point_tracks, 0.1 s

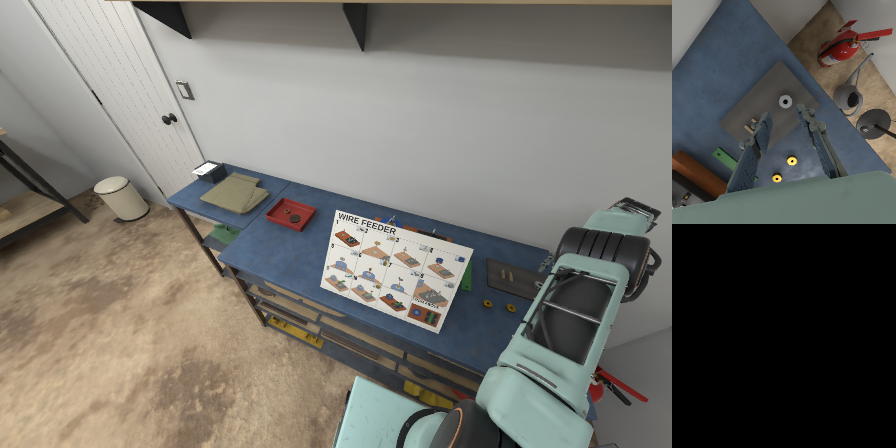R 735 163 755, 7 66 75, 62 56 -55, 44. Base. Camera 1542, 0 -70 -71
0: (579.7, 251.3, 0.665)
1: (542.4, 265.2, 0.772)
2: (564.4, 278.1, 0.737)
base: (0.000, 0.000, 0.000)

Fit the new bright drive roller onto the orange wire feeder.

0: (573.2, 255.9, 0.684)
1: (537.7, 268.8, 0.791)
2: (558.9, 281.5, 0.756)
